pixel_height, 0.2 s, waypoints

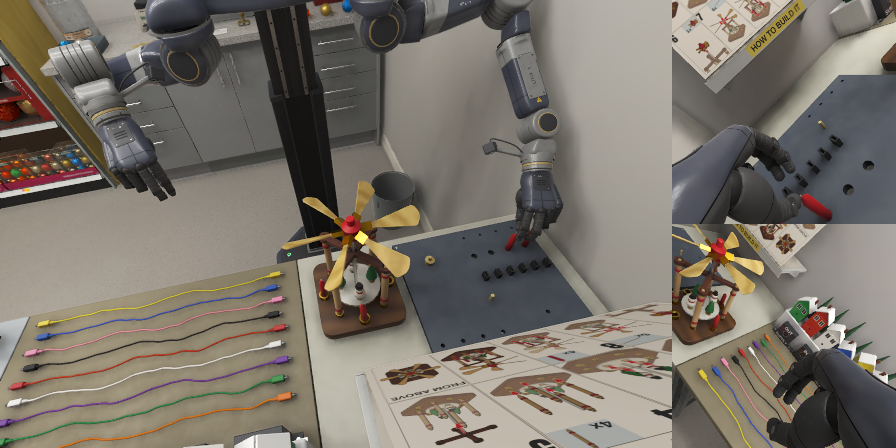R -383 408 476, 0 100 0, 52 0 -85, 22, tips 15 28 124, 23 65 126, 6 66 125, -10 40 66, -21 39 60. L 380 623 481, -3 97 -26, 13 26 96, 21, tips 15 -29 124, 24 -65 125, 6 -65 125, -10 -40 66, -21 -39 59. Base. Camera 708, -7 76 65, 100 9 0

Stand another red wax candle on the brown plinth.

R163183301499500500499t500500500m500500500l500500500 L520228087500500500499t500500500i500499500m500499500r500500499l501500499 B487500500
